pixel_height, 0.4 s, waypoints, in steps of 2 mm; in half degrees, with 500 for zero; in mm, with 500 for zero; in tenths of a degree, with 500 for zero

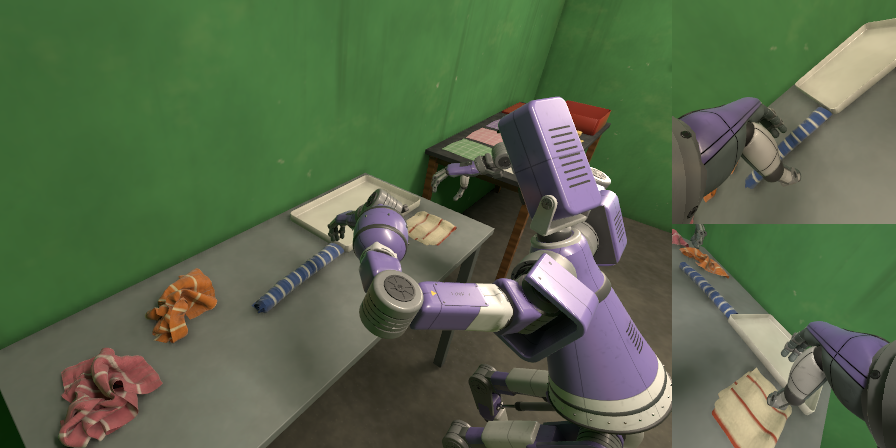R 415 670 1220, -25 96 7, -93 -26 27, 63, tips 15 8 125, 21 86 126, 4 86 125, -12 86 122. L 68 667 900, -6 100 7, 62 9 -78, 63, tips 15 -8 124, 21 -86 125, 4 -86 125, -13 -86 122. Base. Camera 1702, 3 56 83, 100 -5 0

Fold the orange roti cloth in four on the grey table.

R445192516500500500501t500500500i500499500m500500500r500500500 L348242517500500500499t500500500i500500500m500501500r500500500 B505565500
